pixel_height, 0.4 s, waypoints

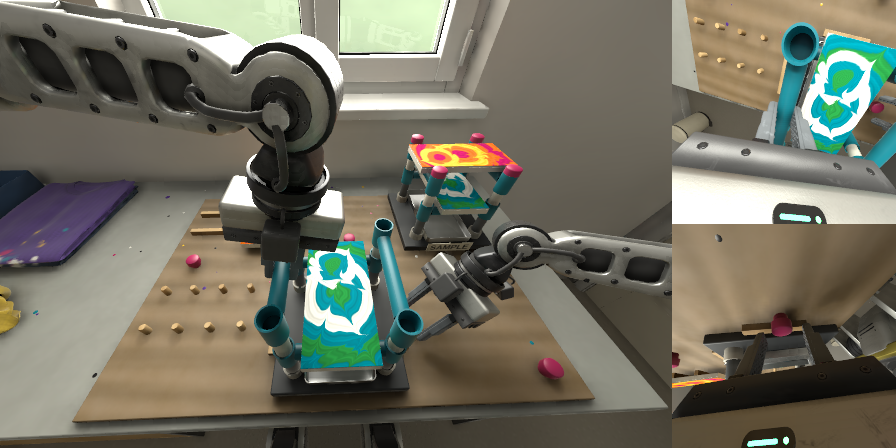R 147 415 169, -55 82 -17, 29 0 -96, 50. L -71 250 168, -21 98 0, 98 21 3, 20. Base. Head -2 45. Camera 464, 0 71 71, 100 0 0

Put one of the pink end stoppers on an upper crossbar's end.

R413320038500500500467 L284276194500500500481 B500500500
